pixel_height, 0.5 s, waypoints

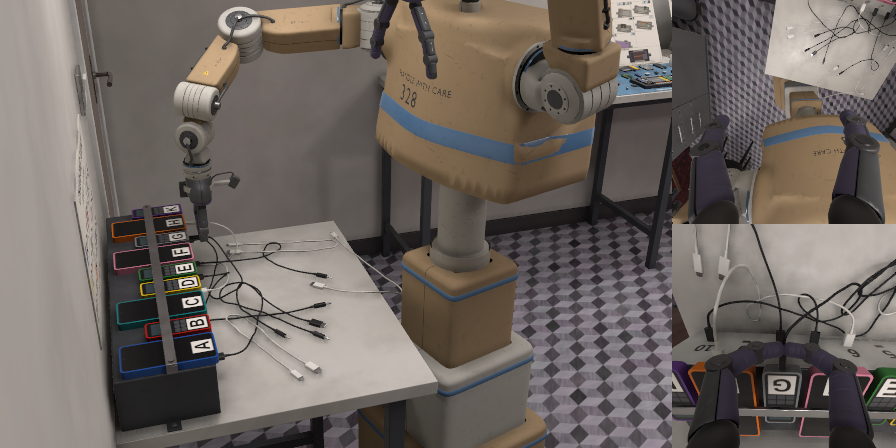R -302 768 1503, -2 100 -1, 27 0 -96, 0, tips 0 -8 131, 0 7 132. L 99 311 1215, 0 100 0, -52 0 85, 126, tips 0 75 146, 0 -74 147. Base. Camera 870, -1 44 90, 100 2 0

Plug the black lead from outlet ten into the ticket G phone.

R202237102499500501500t500499497i500498495 L400059559
